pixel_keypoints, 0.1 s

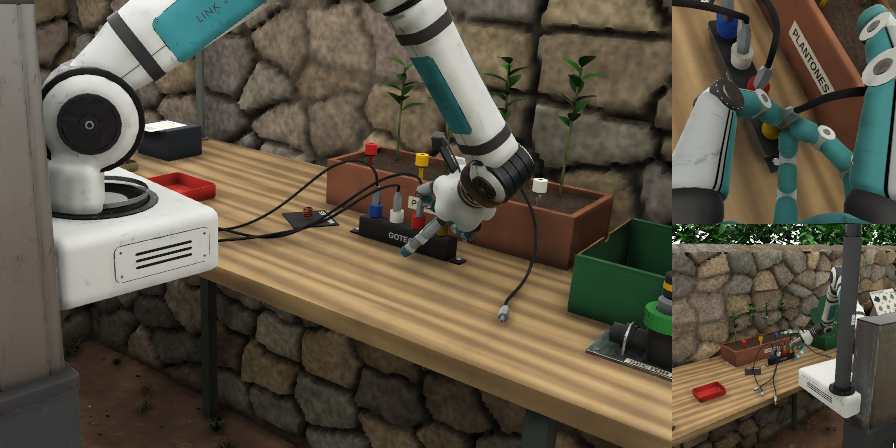R 182 -18 1294, -18 22 96, 88 47 6, 9, tips 0 -14 135, 89 -29 145, 10 8 132, -3 11 131, -89 -29 145. Base. Camera 476, 4 -94 -33

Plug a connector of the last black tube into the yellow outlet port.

R629460502599482502610490501t500510492i500500500m494494495r500493496l500500500 B500500500
